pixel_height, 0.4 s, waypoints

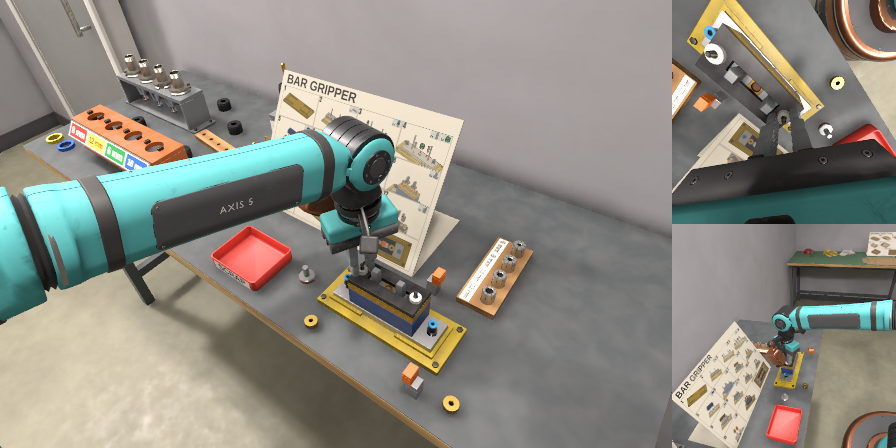R -4 562 498, 0 100 0, -93 0 -36, 17. Camera 666, -6 68 73, 100 9 0

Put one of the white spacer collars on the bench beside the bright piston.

R360258119500500500483
